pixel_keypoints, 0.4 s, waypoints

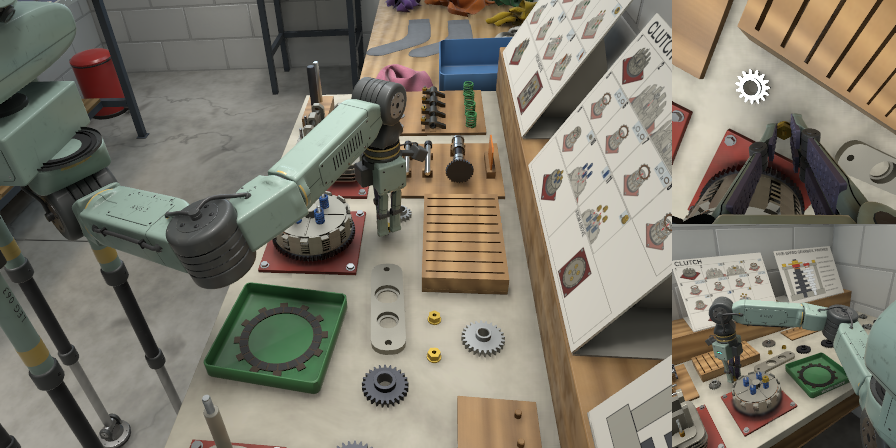R 93 -6 1069, 10 78 61, 38 54 -75, 16. Base. Camera 691, -9 -79 -61

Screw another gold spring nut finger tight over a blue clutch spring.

R531383477530466470540468487 B500500500
